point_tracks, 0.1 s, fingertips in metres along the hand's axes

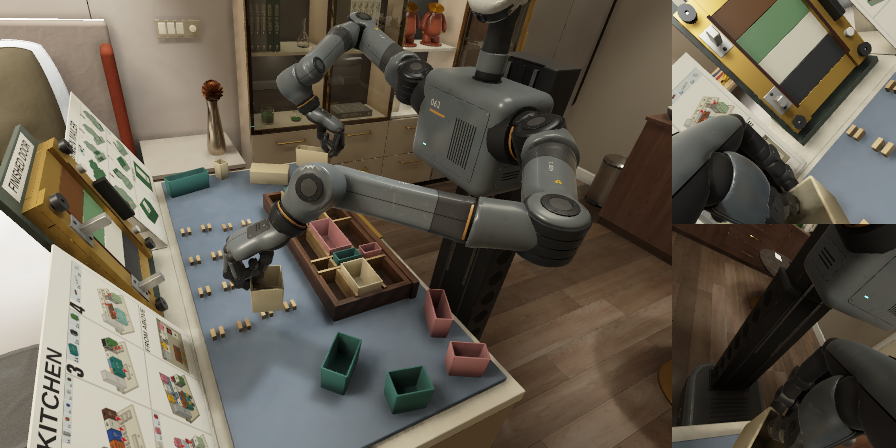R -19 -215 1189, -6 83 56, 98 14 -11, 0, tips 17 40 123, 24 55 124, 6 54 124, -14 42 57. L -152 96 714, -10 83 56, 98 -3 21, 0, tips 17 -39 123, 24 -53 125, 6 -54 124, -14 -43 57. Base. Camera 632, 7 -82 -56
0: (330.5, 110.2, 1.121)
1: (325.2, 149.7, 1.190)
2: (331.9, 150.5, 1.188)
3 thumb: (0.017, 0.040, 0.123)
4 index: (0.024, 0.055, 0.124)
5 middle: (0.006, 0.054, 0.124)
6 ring: (-0.014, 0.042, 0.057)
10: (247.7, 221.1, 0.647)
11: (255.1, 276.8, 0.716)
12: (243.6, 277.4, 0.712)
13 thumb: (0.017, -0.039, 0.123)
14 index: (0.024, -0.053, 0.125)
15 middle: (0.006, -0.054, 0.124)
16 ring: (-0.014, -0.043, 0.057)
base: (0.000, 0.000, 0.000)

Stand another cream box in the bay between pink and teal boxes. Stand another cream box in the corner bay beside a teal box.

0: (330.5, 110.1, 1.121)
1: (325.2, 149.7, 1.190)
2: (331.8, 150.5, 1.188)
3 thumb: (0.018, 0.054, 0.118)
4 index: (0.023, 0.047, 0.121)
5 middle: (0.006, 0.047, 0.121)
6 ring: (-0.013, 0.042, 0.058)
10: (260.5, 203.5, 0.692)
11: (266.7, 257.2, 0.761)
12: (256.0, 258.1, 0.757)
13 thumb: (0.019, -0.054, 0.118)
14 index: (0.023, -0.043, 0.121)
15 middle: (0.006, -0.047, 0.121)
16 ring: (-0.013, -0.043, 0.056)
